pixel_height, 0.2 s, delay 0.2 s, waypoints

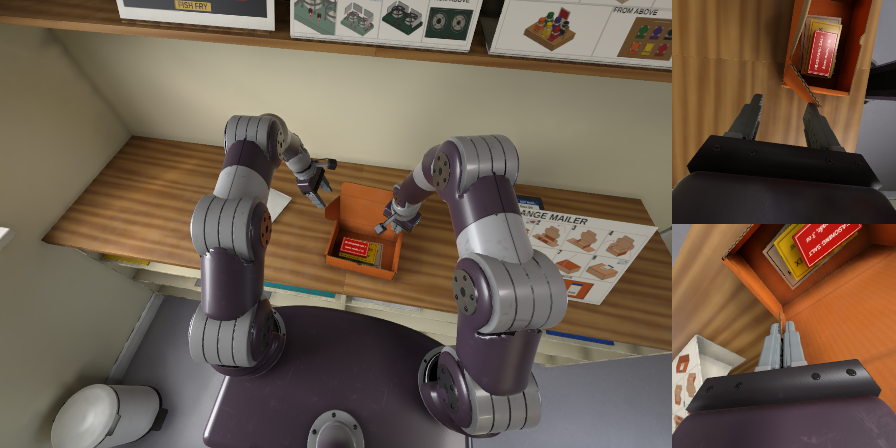R 197 724 443, 8 98 17, -76 -4 65, 7. L -39 710 554, 39 92 -6, -28 6 -96, 58. Base. Head 12 58. Camera 907, 0 85 53, 100 0 0

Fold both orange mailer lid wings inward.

R397226183500500500501 L337203192495502484500 B500499500
